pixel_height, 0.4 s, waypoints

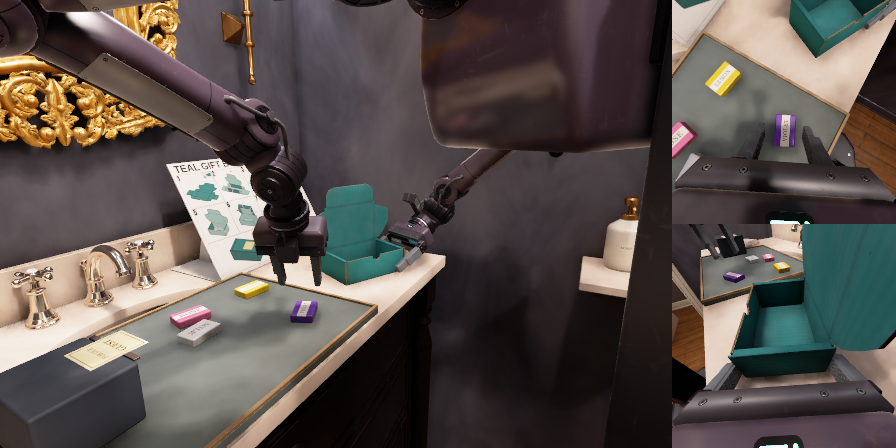R 113 329 939, -74 49 -46, -53 0 85, 106. L -70 258 654, 6 91 42, 99 0 -13, 52. Base. Camera 344, -1 24 97, 100 3 0

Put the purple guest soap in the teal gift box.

R384259014500500500497 L302306031500498501500 B500500500
